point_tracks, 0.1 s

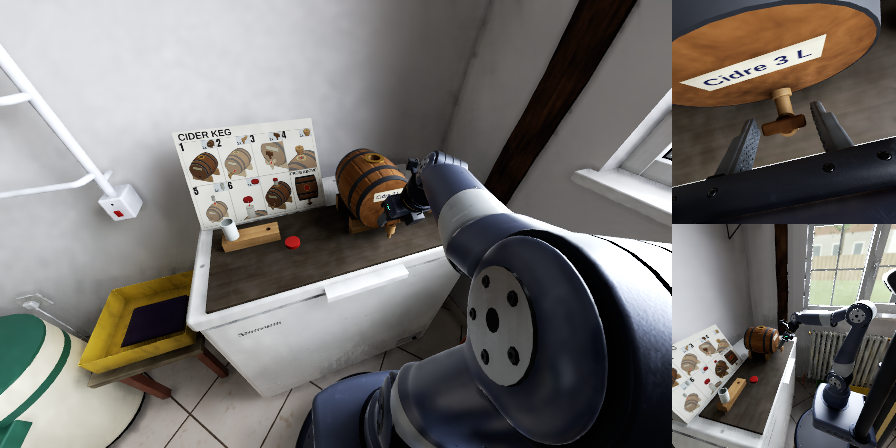R 153 -12 612, -16 35 92, 95 -21 25, 57. Base. Head -10 42. Camera 504, 0 -74 -67
0: (412.1, 199.1, 0.501)
1: (378.3, 221.5, 0.603)
2: (403.3, 215.6, 0.622)
base: (0.000, 0.000, 0.000)
head: (-0.167, 0.731)

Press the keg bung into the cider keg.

0: (412.3, 198.9, 0.501)
1: (378.3, 221.4, 0.602)
2: (403.5, 215.5, 0.622)
head: (-0.166, 0.730)
